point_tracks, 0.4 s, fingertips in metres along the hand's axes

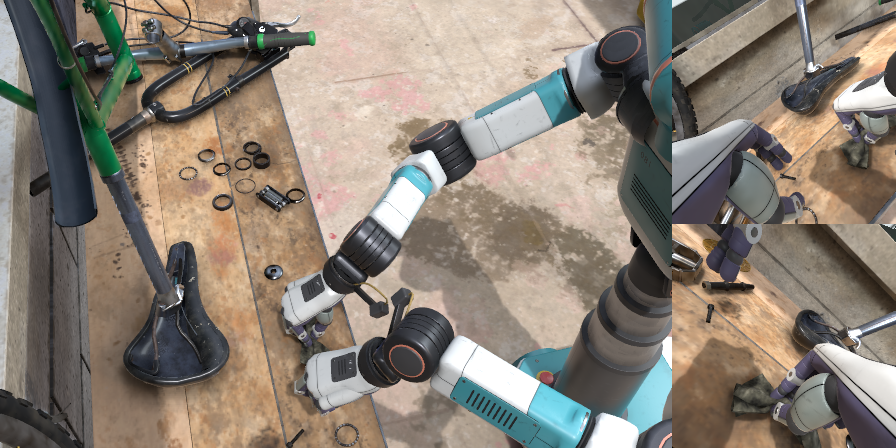R -47 189 1244, -1 65 76, -97 18 -17, 0, tips 13 39 124, 23 49 119, 6 53 124, -8 29 64, -17 31 56. L -5 240 1091, -1 52 85, 100 -3 3, 37, tips 15 -21 122, 24 -74 123, 6 -74 122, -9 -31 78, -18 -32 71. Camera 1845, 0 -65 -76
0: (305.1, 294.8, 1.153)
1: (312.6, 334.9, 1.245)
2: (300.9, 337.4, 1.242)
3 thumb: (0.013, 0.039, 0.124)
4 index: (0.023, 0.049, 0.119)
5 middle: (0.006, 0.053, 0.124)
6 ring: (-0.008, 0.029, 0.064)
7 little: (-0.017, 0.031, 0.056)
10: (332.3, 356.5, 0.989)
11: (351.4, 385.9, 1.092)
12: (312.3, 387.4, 1.090)
13 thumb: (0.015, -0.021, 0.122)
14 index: (0.024, -0.074, 0.123)
15 middle: (0.006, -0.074, 0.122)
16 ring: (-0.009, -0.031, 0.078)
17 little: (-0.018, -0.032, 0.071)

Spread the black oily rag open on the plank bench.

0: (306.1, 300.7, 1.159)
1: (313.4, 340.4, 1.252)
2: (301.8, 342.9, 1.248)
3 thumb: (0.016, 0.057, 0.116)
4 index: (0.021, 0.043, 0.117)
5 middle: (0.005, 0.044, 0.120)
7 little: (-0.017, 0.031, 0.057)
10: (332.3, 356.5, 0.989)
11: (351.7, 385.9, 1.092)
12: (312.1, 387.4, 1.090)
15 middle: (0.006, -0.074, 0.123)
